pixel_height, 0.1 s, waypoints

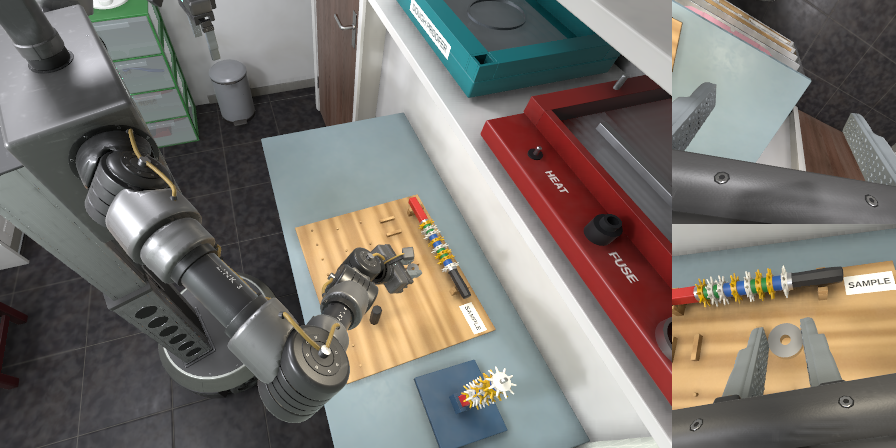R 201 840 423, 71 62 34, 44 0 -90, 29. L -321 524 887, 0 100 0, -54 0 84, 110. Base. Camera 1017, 1 83 55, 100 -1 0

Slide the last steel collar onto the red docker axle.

R428282219499498502472 L205042492 B500500499
